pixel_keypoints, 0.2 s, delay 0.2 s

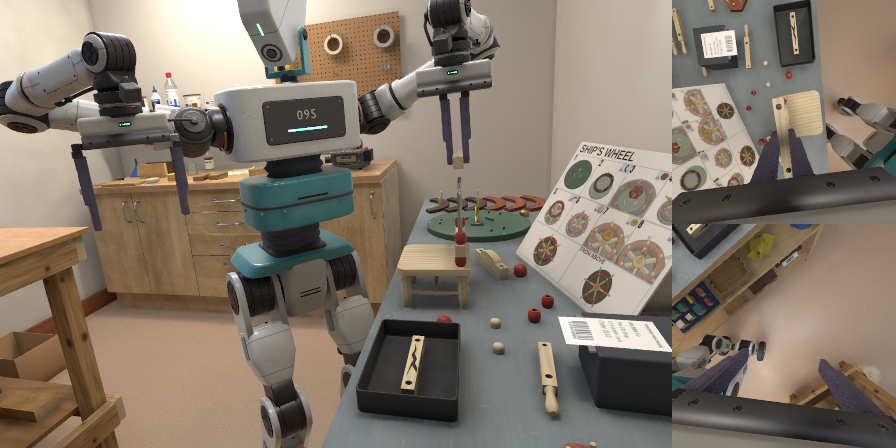R -330 -16 750, 9 96 25, -87 20 -44, 128. L 231 -126 829, 12 97 21, -96 6 28, 17. Base. Camera 392, -9 -96 -25

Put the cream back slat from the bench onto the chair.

R293380500 L617332509615429505626427511 B500500500
